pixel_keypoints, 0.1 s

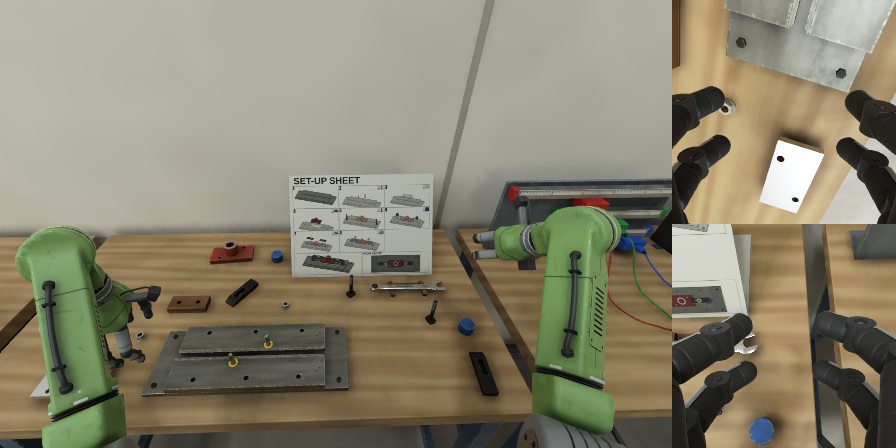R 359 55 698, -2 16 99, 100 -2 2, 39, tips 18 -28 147, 18 28 147, -18 28 147, -18 -28 147. L -405 225 606, -4 72 69, 26 68 -69, 77, tips 18 47 146, 18 -46 147, -18 -46 146, -18 47 147. Base. Camera 659, 0 -81 -58

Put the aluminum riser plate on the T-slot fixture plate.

R686526500639534500667534500t500500500i500500500m500500500r500500500 L236633480256719478276643488t500500500i500499500m500500500r500500500 B500500500
